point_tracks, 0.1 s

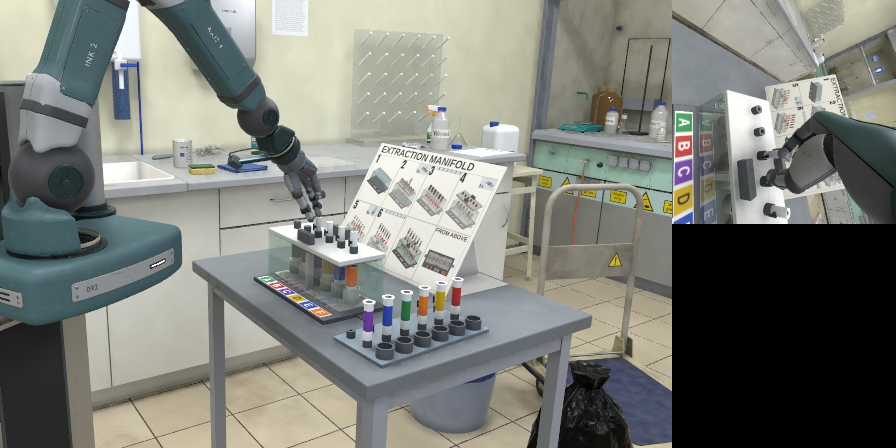R -45 -22 1273, 33 94 11, 36 -23 90, 12, tips 15 28 124, 15 65 125, 6 44 74. Base. Camera 464, 3 -97 -25
0: (292.8, 155.1, 1.260)
1: (309.6, 213.6, 1.258)
2: (315.8, 210.3, 1.287)
3: (0.015, 0.028, 0.124)
4: (0.015, 0.065, 0.125)
5: (0.006, 0.044, 0.074)
base: (0.000, 0.000, 0.000)

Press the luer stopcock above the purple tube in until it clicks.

0: (292.5, 160.6, 1.262)
1: (308.9, 219.1, 1.260)
2: (315.1, 215.8, 1.289)
4: (0.015, 0.066, 0.126)
5: (0.006, 0.043, 0.073)
